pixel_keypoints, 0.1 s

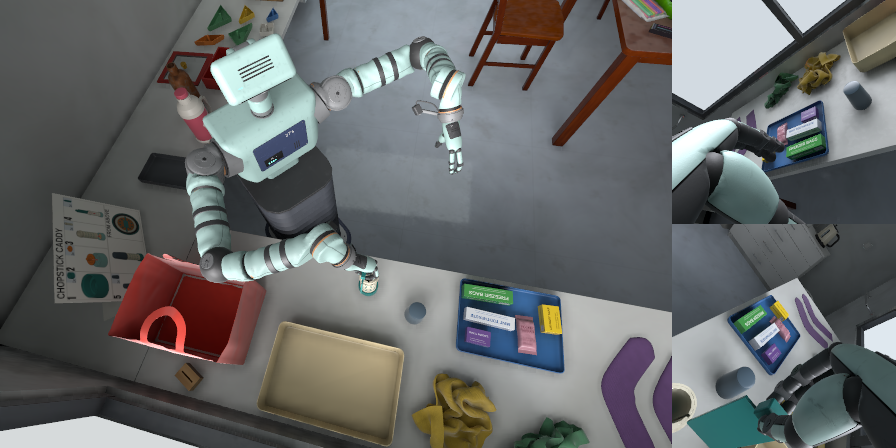R 77 135 883, 5 51 86, 98 14 -14, 7, tips 14 28 104, 18 48 105, 4 48 105. L 316 -191 934, 8 42 91, -33 -85 42, 81, tips 13 10 103, 18 -89 104, 3 -90 105. Base. Camera 1183, -7 -42 -91

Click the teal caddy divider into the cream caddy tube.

R533527533529556528536556530t502517494i499490496m500494498 L618358500599381500616420500 B500500500
